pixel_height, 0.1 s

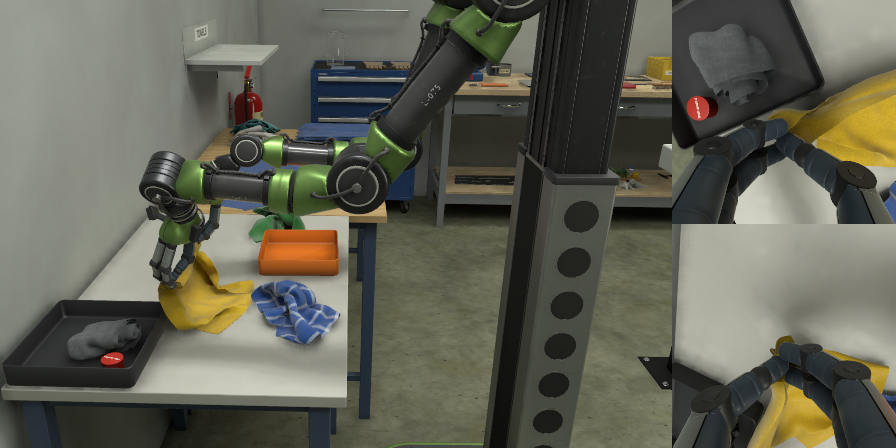R -322 557 1330, -27 96 0, 90 26 36, 0, tips 0 -5 145, 12 4 146, -12 5 147. L -322 553 1097, -27 96 0, 51 15 85, 0, tips 0 2 143, 12 -5 146, -12 -3 147. Base. Camera 686, 0 37 93, 100 -1 0

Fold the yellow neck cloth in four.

R202226148500498502501t500519489i500484492m500483491 L179268155502496502500t500484491i500514493m500516492 B500500500
